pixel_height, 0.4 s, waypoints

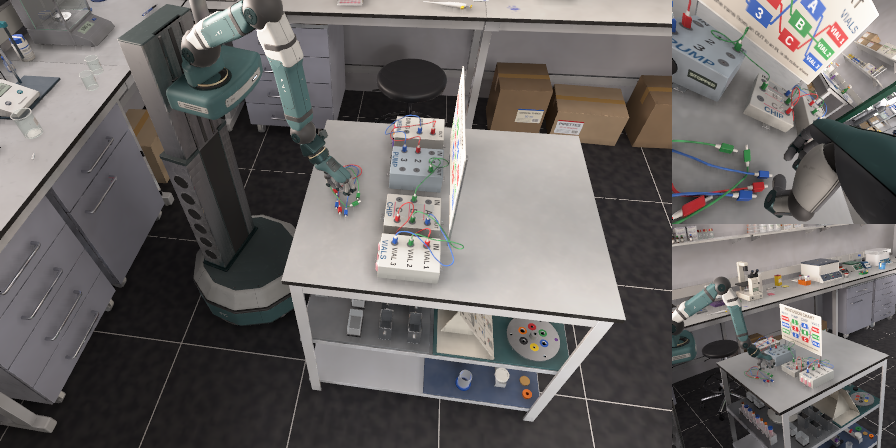R -37 1088 1061, 0 100 0, 81 0 -58, 14, tips 17 27 106, 17 67 107, 6 44 74. Base. Camera 1173, -4 76 65, 100 5 0

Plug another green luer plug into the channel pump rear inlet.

R340189091500498500501t500500501i500500500m500500500 B500500500
